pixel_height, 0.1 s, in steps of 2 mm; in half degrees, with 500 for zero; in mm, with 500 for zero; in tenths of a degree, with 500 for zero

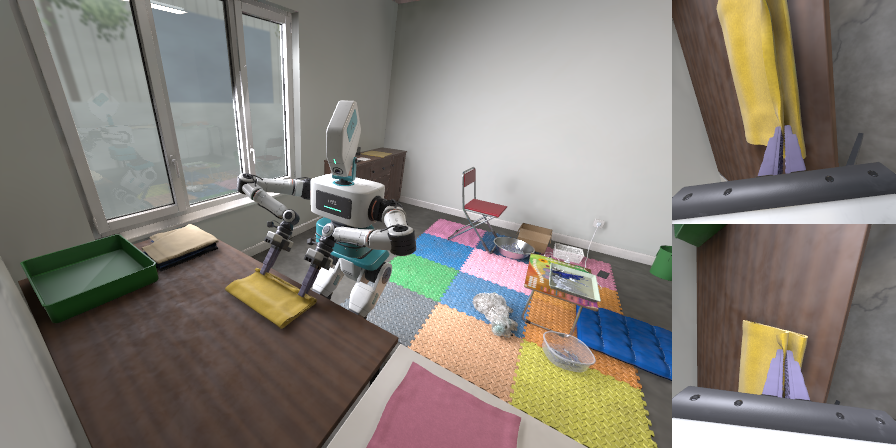R -280 685 997, -39 77 -50, 47 64 61, 5. L -102 685 861, -40 77 -51, 47 64 61, 5. Base. Camera 1478, 1 41 91, 100 -3 0

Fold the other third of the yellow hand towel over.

R263271396500500500501 L302293396500500500501
